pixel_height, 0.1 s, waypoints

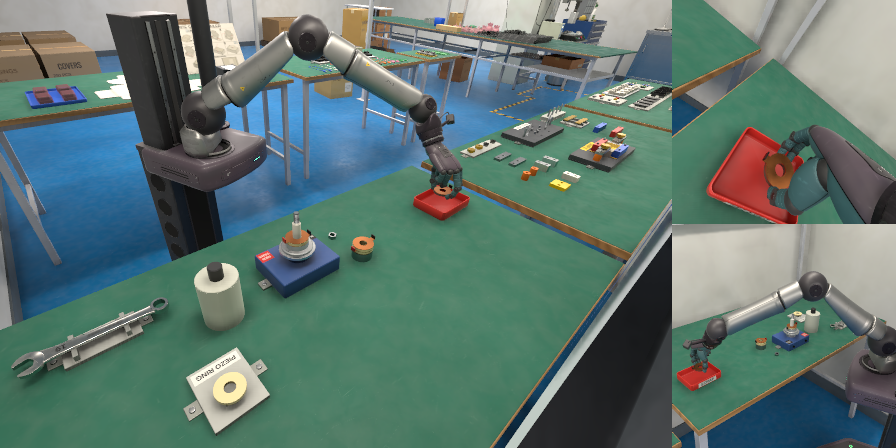R 330 485 872, 0 100 0, 61 0 -80, 42, tips 16 17 124, 24 75 126, 6 74 125, -10 43 56, -22 42 51. Base. Camera 542, 2 58 82, 100 -4 0

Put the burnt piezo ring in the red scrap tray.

R440194042500500500486t500510499i500494499m500495499r500500500l501499500 B500500500
